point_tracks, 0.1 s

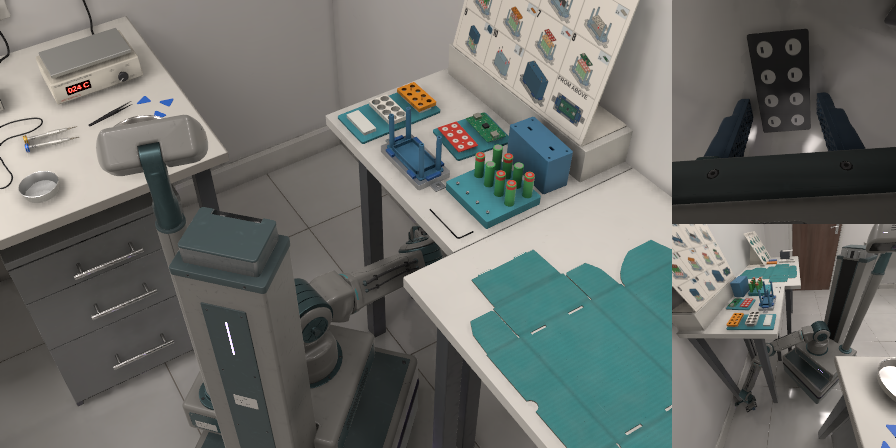R 258 197 2454, 6 71 70, 89 28 -36, 55. Base. Camera 1899, -6 -71 -70
0: (421.6, 261.7, 2.369)
1: (409.5, 284.8, 2.468)
2: (432.9, 292.6, 2.440)
base: (0.000, 0.000, 0.000)

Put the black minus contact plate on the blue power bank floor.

0: (421.6, 262.7, 2.372)
1: (409.5, 285.7, 2.470)
2: (432.9, 293.5, 2.443)
